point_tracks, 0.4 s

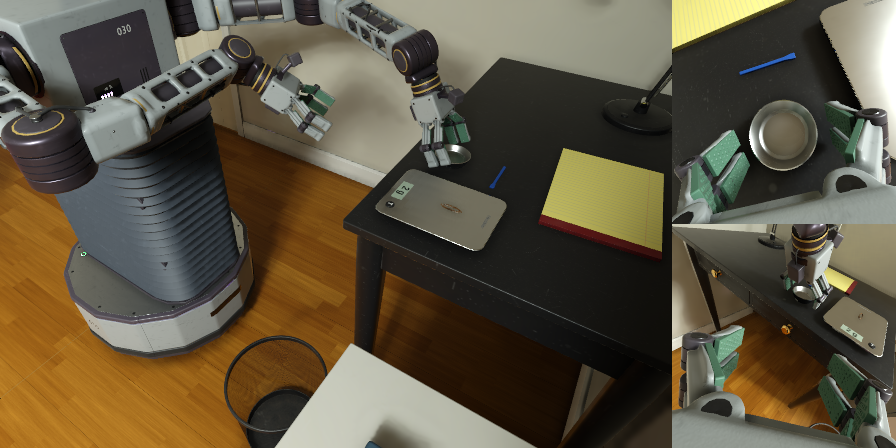R -23 -239 1009, 83 44 35, -5 67 -74, 101. L 259 -164 1013, 41 83 38, -55 56 -62, 102. Camera 1335, 1 -74 -67
0: (278.7, 88.2, 0.967)
1: (326.6, 104.5, 1.053)
2: (322.9, 131.3, 0.964)
10: (431.5, 101.6, 0.968)
11: (438.0, 163.6, 0.975)
12: (459.3, 139.0, 1.051)

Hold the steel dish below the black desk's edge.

0: (278.8, 88.4, 0.968)
1: (326.7, 104.7, 1.054)
2: (323.0, 131.5, 0.965)
10: (431.2, 101.0, 0.968)
11: (440.9, 159.3, 0.986)
12: (456.3, 141.6, 1.040)
